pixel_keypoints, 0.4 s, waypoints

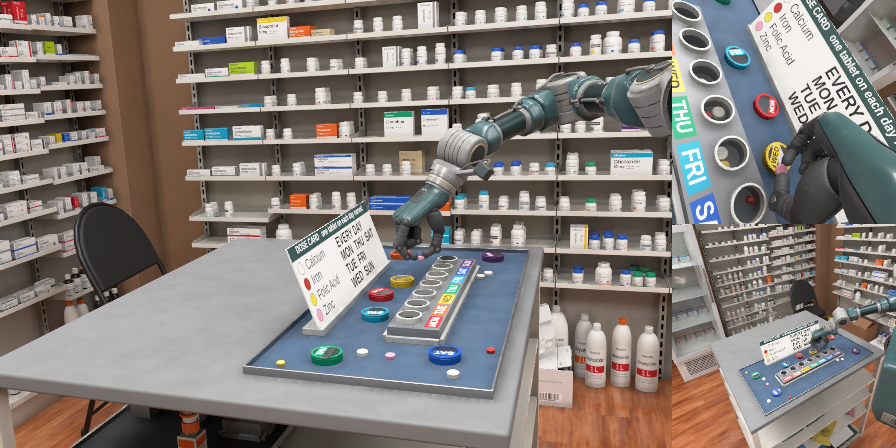R 153 68 1257, 5 97 22, -93 12 -34, 2, tips 18 34 106, 18 58 108, 6 45 64, -10 41 58, -22 41 52. Base. Camera 379, -5 -98 -21

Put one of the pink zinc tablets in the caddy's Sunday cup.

R604453542609544540602545542t500504498i501497499m500500500r500499501l500500500
